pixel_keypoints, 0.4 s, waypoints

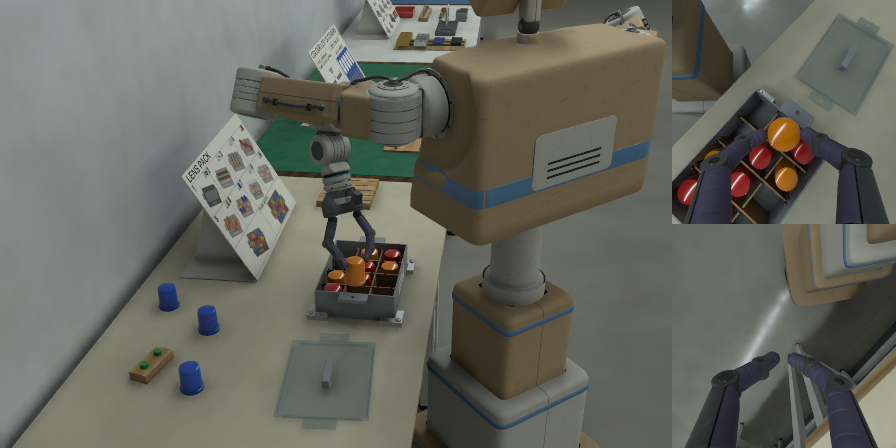R 519 -62 1892, 3 89 46, -95 17 -26, 8, tips 0 -13 146, 0 12 146. L 38 72 1599, 22 98 4, -87 21 -45, 37, tips 0 27 146, 0 -27 146. Base. Camera 933, -4 -89 -46

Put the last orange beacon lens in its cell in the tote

R711395500712460500700463499i500500500 L506470501509555503526548499t500498499i500503499 B500500500
